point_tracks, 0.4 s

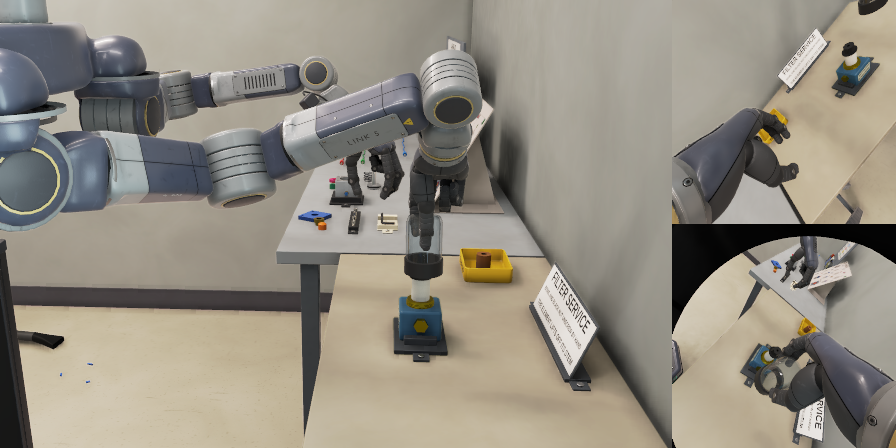R 121 13 972, 0 96 29, 5 -29 96, 42, tips 15 19 124, 24 75 126, 6 76 125, -10 43 56, -22 42 51. L 67 -65 1335, 0 96 28, -91 -11 39, 40, tips 15 -19 124, 24 -75 125, 6 -74 125, -10 -41 65, -22 -39 59. Base. Camera 491, -1 -96 -28
0: (426.3, 145.7, 0.938)
1: (424.8, 239.3, 0.943)
2: (421.7, 225.7, 1.002)
3: (0.015, 0.019, 0.124)
4: (0.024, 0.075, 0.126)
5: (0.006, 0.076, 0.125)
6: (-0.010, 0.043, 0.056)
7: (-0.022, 0.042, 0.051)
10: (371.0, 124.9, 1.301)
11: (355.6, 187.2, 1.347)
12: (385.5, 190.1, 1.323)
13: (0.015, -0.019, 0.124)
14: (0.024, -0.075, 0.125)
15: (0.006, -0.074, 0.125)
16: (-0.010, -0.041, 0.065)
17: (-0.022, -0.039, 0.059)
base: (0.000, 0.000, 0.000)

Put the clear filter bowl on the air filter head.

0: (425.4, 137.3, 1.009)
1: (428.8, 222.6, 1.022)
2: (417.2, 214.0, 1.065)
3: (0.017, 0.041, 0.119)
4: (0.022, 0.064, 0.123)
5: (0.006, 0.065, 0.122)
6: (-0.011, 0.043, 0.056)
10: (371.3, 124.8, 1.301)
11: (355.8, 187.1, 1.346)
12: (385.7, 190.0, 1.323)
14: (0.024, -0.074, 0.125)
15: (0.006, -0.075, 0.125)
17: (-0.021, -0.039, 0.059)
